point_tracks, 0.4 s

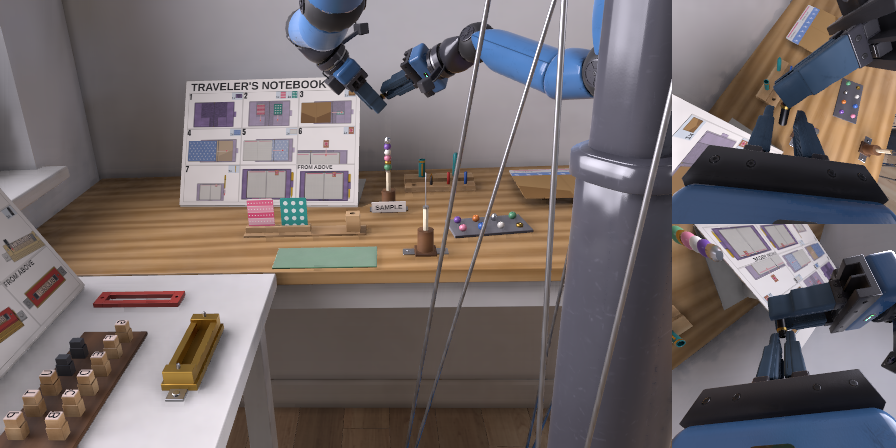R 115 -291 1312, -70 25 67, -66 -58 -47, 9. L 85 -261 1314, 67 58 47, 29 39 -88, 30. Base. Camera 495, -5 -92 -39
0: (433.3, 64.7, 1.231)
1: (392.6, 92.7, 1.319)
2: (384.3, 83.5, 1.305)
10: (337.7, 63.4, 1.257)
11: (378.5, 104.9, 1.292)
12: (370.7, 99.9, 1.336)
base: (0.000, 0.000, 0.000)

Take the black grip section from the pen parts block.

0: (432.6, 66.8, 1.231)
1: (390.7, 93.4, 1.317)
2: (384.8, 86.9, 1.307)
10: (337.7, 63.3, 1.257)
11: (376.2, 103.3, 1.305)
12: (373.0, 101.3, 1.323)
